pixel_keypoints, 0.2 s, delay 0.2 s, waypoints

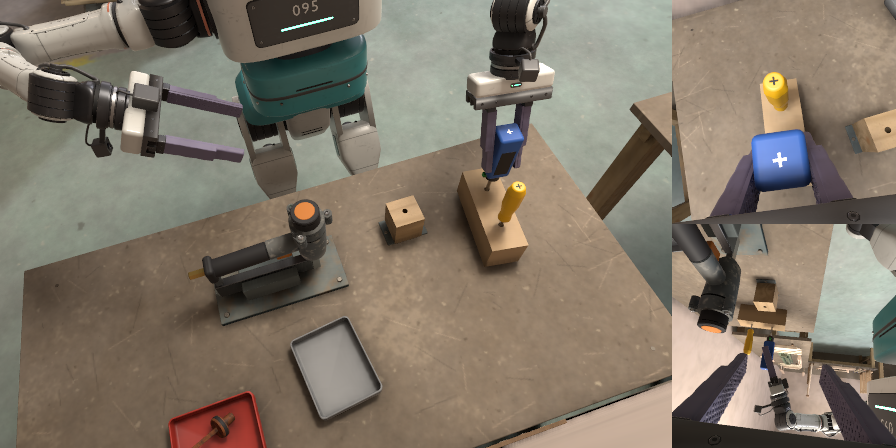R -168 -153 756, 90 11 42, -13 -85 50, 88. L 303 -114 837, 12 81 58, -99 16 -3, 42. Camera 854, -6 -50 -86

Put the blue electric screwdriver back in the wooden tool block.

R322339499399399500397326500 L667322516647417515674410515
